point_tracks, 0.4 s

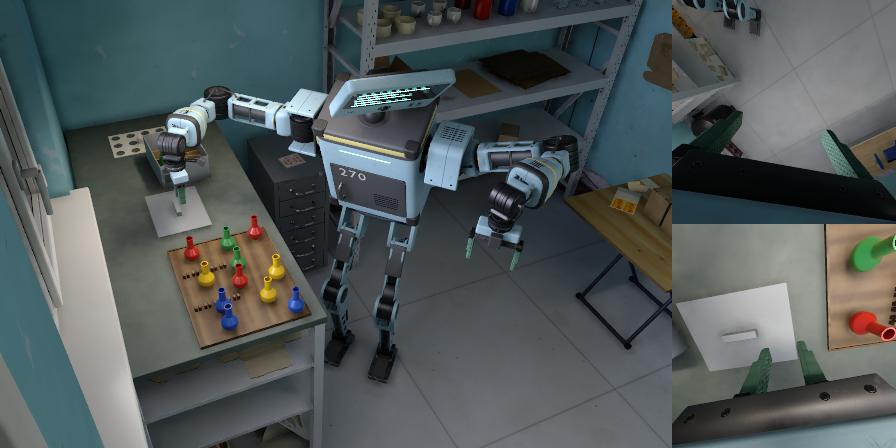R -522 -91 2021, -4 77 64, 47 58 -67, 36. L 426 97 1653, -3 77 64, 93 26 -27, 110. Base. Camera 1376, 3 -77 -64
0: (174.7, 166.3, 1.944)
1: (177.1, 191.2, 2.040)
2: (182.0, 200.4, 2.002)
10: (498.9, 224.6, 1.576)
11: (513.8, 264.8, 1.635)
12: (466.7, 251.7, 1.670)
base: (0.000, 0.000, 0.000)

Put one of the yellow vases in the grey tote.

0: (181.6, 183.1, 1.873)
1: (183.7, 208.3, 1.969)
2: (189.0, 218.1, 1.931)
10: (499.0, 224.7, 1.576)
11: (513.8, 264.9, 1.635)
12: (466.7, 251.7, 1.671)
